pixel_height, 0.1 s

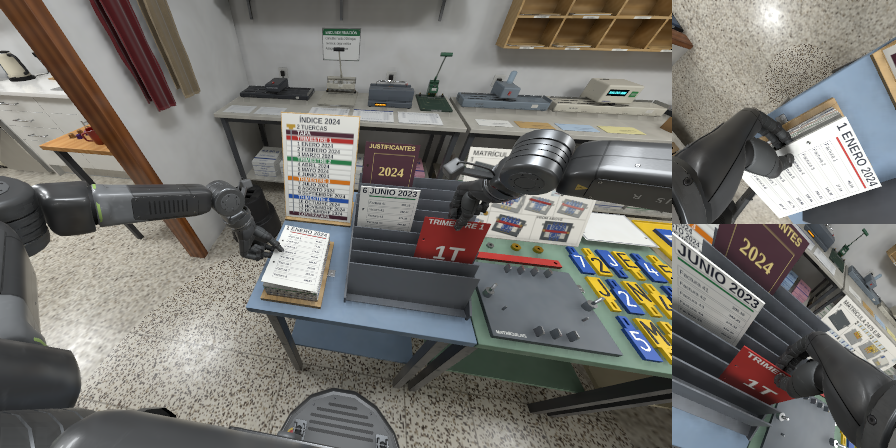R 287 374 375, -2 99 -11, 16 11 98, 1, tips 15 39 124, 24 55 125, 6 54 125, -10 40 66, -21 39 60. L -176 528 413, 75 66 -3, 65 -76 -3, 6, tips 14 -34 124, 24 -56 126, 5 -54 125, -10 -43 56, -22 -42 51. Base. Head 8 45. Camera 601, 0 71 70, 100 0 0

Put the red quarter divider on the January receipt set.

R457223229498500500499t500503500i500497500m500497500r500500500l500500500 L274249075500500500522t501513500i500486500m500483500r500502504l501502503 B500500500
